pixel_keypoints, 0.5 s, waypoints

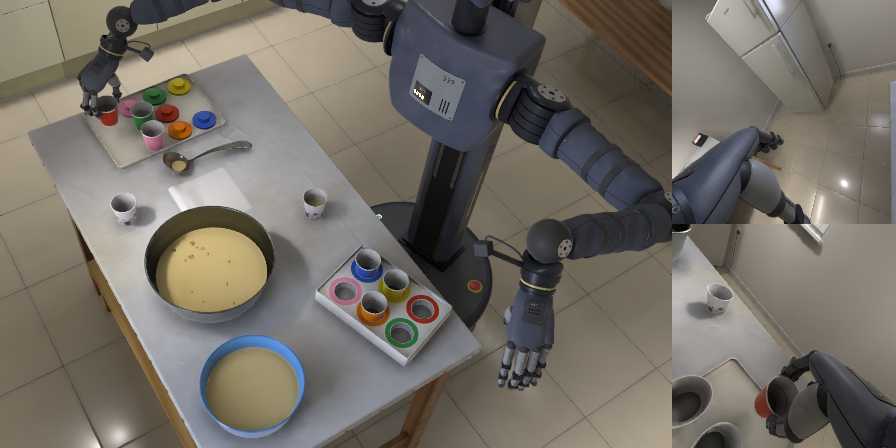R -575 -293 1914, -8 59 81, -63 60 -50, 46, tips 15 14 125, 23 75 126, 7 74 125, -10 41 60, -21 41 54. L 298 222 1338, -8 59 80, 17 -78 60, 96, tips 15 12 123, 21 -106 124, 4 -106 125, -13 -107 122, -28 -104 102. Base. Camera 1522, 8 -59 -80

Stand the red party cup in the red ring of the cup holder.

R271260470287308470271324473t500505500i500498499m500498500r499501499l500500500 L687638500 B500500500
